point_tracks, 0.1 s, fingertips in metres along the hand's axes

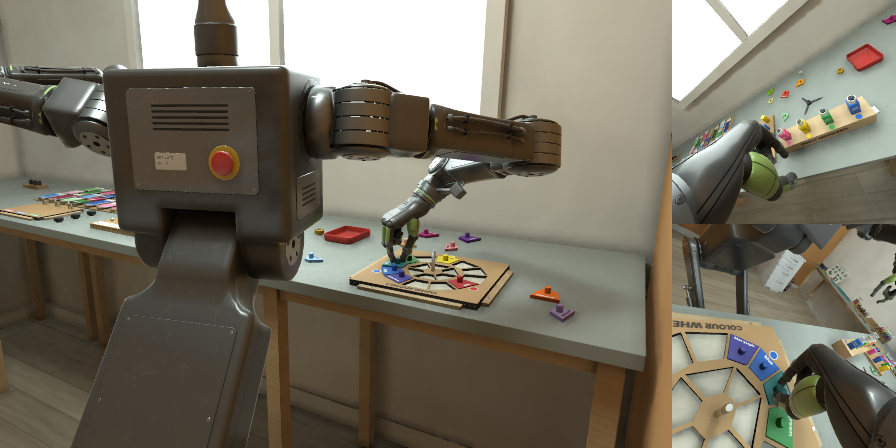R 141 74 1141, -6 97 24, -97 0 -25, 1, tips 15 35 124, 16 58 126, 6 44 67, -10 42 59, -21 40 54. L -414 -128 1197, 0 97 23, -28 22 -93, 13, tips 15 -27 124, 15 -66 126, 6 -43 74, -10 -40 66, -21 -39 59. Base. Camera 372, 0 -97 -23
0: (401.6, 204.2, 1.112)
1: (401.1, 255.6, 1.143)
2: (392.5, 255.7, 1.138)
3 thumb: (0.015, 0.035, 0.124)
4 index: (0.016, 0.058, 0.126)
5 middle: (0.006, 0.044, 0.067)
6 ring: (-0.010, 0.042, 0.059)
7 little: (-0.021, 0.040, 0.054)
10: (157.7, 118.1, 1.170)
11: (157.8, 170.2, 1.182)
12: (166.0, 168.6, 1.212)
13 thumb: (0.015, -0.027, 0.124)
14 index: (0.015, -0.066, 0.126)
15 middle: (0.006, -0.043, 0.074)
16 ring: (-0.010, -0.040, 0.066)
17 little: (-0.021, -0.039, 0.059)
base: (0.000, 0.000, 0.000)

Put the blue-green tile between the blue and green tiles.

0: (399.0, 205.0, 1.116)
1: (400.2, 256.5, 1.145)
2: (391.9, 256.8, 1.140)
3 thumb: (0.016, 0.039, 0.123)
4 index: (0.017, 0.053, 0.124)
7 little: (-0.021, 0.041, 0.053)
10: (157.7, 118.2, 1.170)
11: (157.8, 170.3, 1.182)
12: (166.0, 168.7, 1.213)
14 index: (0.015, -0.067, 0.126)
